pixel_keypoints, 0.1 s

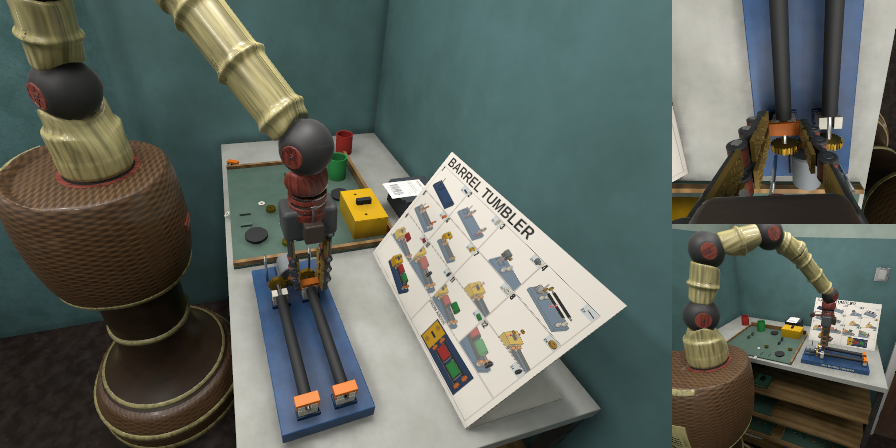R -52 105 697, -3 79 61, -95 16 -26, 36. Base. Camera 604, 4 -78 -62

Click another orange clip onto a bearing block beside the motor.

R472510504484576502462583506
